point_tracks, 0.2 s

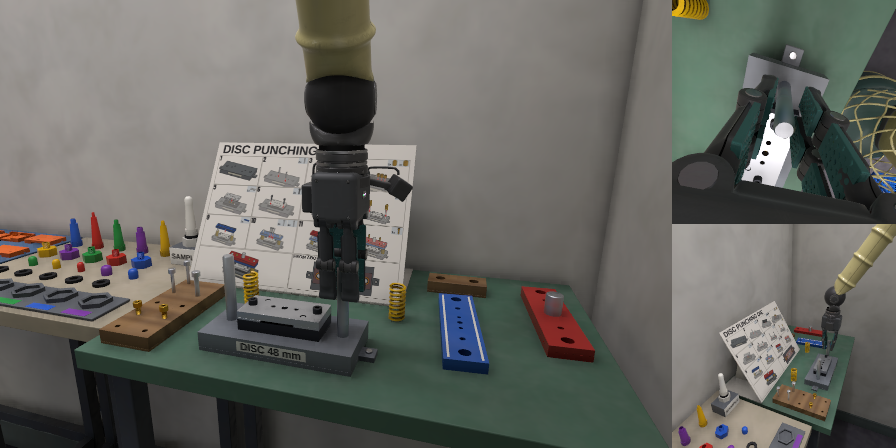R 9 76 549, 1 97 25, -29 24 -93, 24. Base. Camera 1114, 0 -97 -24
0: (341.2, 190.6, 0.520)
1: (346.4, 274.6, 0.570)
2: (337.2, 286.8, 0.529)
base: (0.000, 0.000, 0.000)

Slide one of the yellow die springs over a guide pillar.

0: (340.7, 176.6, 0.516)
1: (346.0, 262.4, 0.565)
2: (336.7, 273.8, 0.525)
